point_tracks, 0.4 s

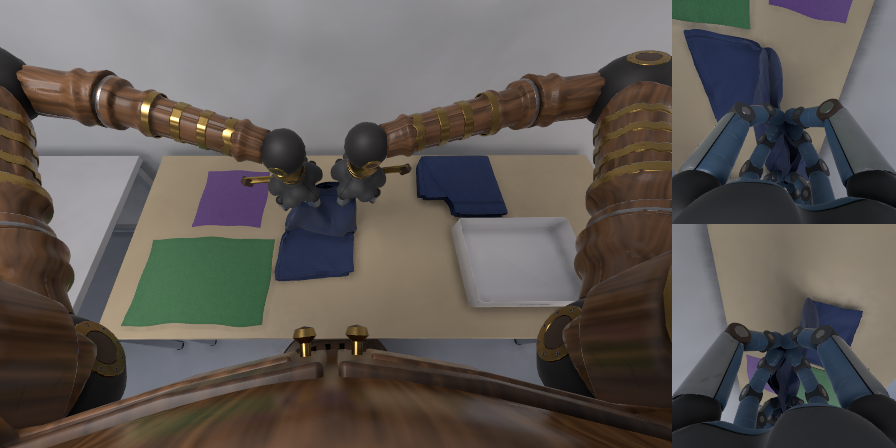R 52 -95 770, -1 16 99, -65 75 -13, 8, tips 0 -15 174, 9 -4 171, 0 13 173, -13 -1 172. L -98 -84 766, -1 16 99, -77 -64 10, 8, tips 0 14 173, 11 1 172, 0 -14 173, -10 5 172. Base. Camera 1706, 0 -47 -89
0: (357.2, 175.3, 0.652)
1: (356.4, 185.9, 0.772)
2: (350.1, 193.2, 0.768)
3: (0.000, -0.015, 0.174)
4: (0.009, -0.004, 0.171)
5: (0.000, 0.013, 0.173)
6: (-0.013, -0.001, 0.172)
10: (294.7, 180.1, 0.648)
11: (296.8, 190.4, 0.768)
12: (304.4, 196.7, 0.765)
13: (0.000, 0.014, 0.173)
14: (0.011, 0.001, 0.172)
15: (0.000, -0.014, 0.173)
16: (-0.010, 0.005, 0.172)
base: (0.000, 0.000, 0.000)

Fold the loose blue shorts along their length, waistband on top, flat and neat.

0: (359.2, 211.0, 0.658)
1: (357.2, 213.3, 0.778)
2: (352.7, 218.5, 0.777)
3: (0.000, 0.003, 0.161)
4: (-0.013, 0.000, 0.154)
5: (0.000, -0.014, 0.153)
6: (0.014, 0.000, 0.153)
10: (298.0, 216.2, 0.654)
11: (300.6, 218.0, 0.774)
12: (305.9, 222.5, 0.773)
13: (0.000, -0.002, 0.162)
14: (-0.015, 0.000, 0.152)
15: (0.000, 0.015, 0.152)
16: (0.016, 0.000, 0.152)
